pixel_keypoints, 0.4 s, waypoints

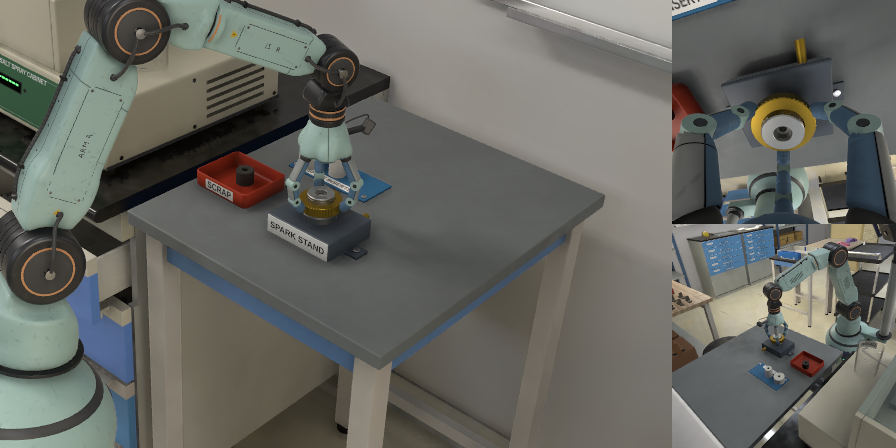R -25 -45 1914, -6 84 53, 11 54 -84, 67, tips 0 -42 146, 35 20 146, -37 21 146. Base. Camera 1058, 6 -84 -53

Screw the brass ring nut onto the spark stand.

R489368500498449494470472507t500517496i481488494m520486494 B500500500
